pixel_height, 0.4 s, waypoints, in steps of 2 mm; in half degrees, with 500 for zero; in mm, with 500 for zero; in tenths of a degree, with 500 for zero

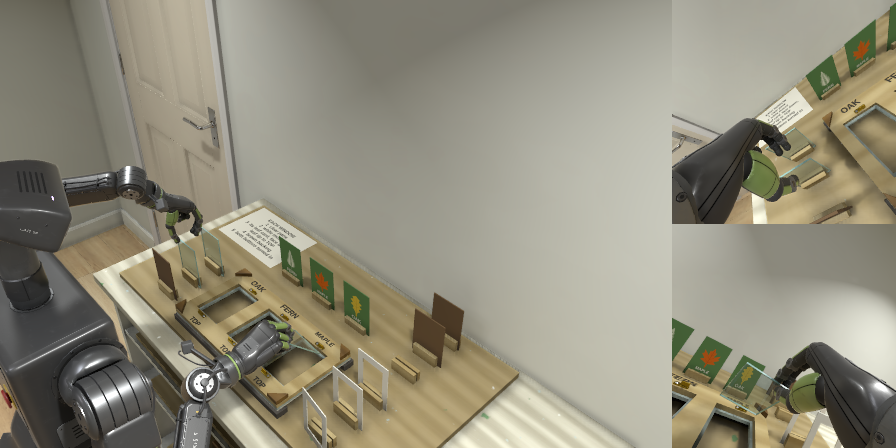R -127 967 967, 55 60 58, 50 -79 34, 0, tips 16 39 124, 23 53 125, 7 53 125, -11 42 56, -22 41 51. L -412 948 1333, 0 100 0, -74 0 -67, 36, tips 15 -21 125, 24 -72 125, 6 -72 125, -10 -40 66, -21 -39 60. Base. Camera 1977, -1 57 82, 100 2 0

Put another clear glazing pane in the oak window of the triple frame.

R284339503500500500500t501510497i499494498m499495498r500500500l501499501 L185233514501501500501t500499500i500500500m500501500r500500499l500500500 B500500500
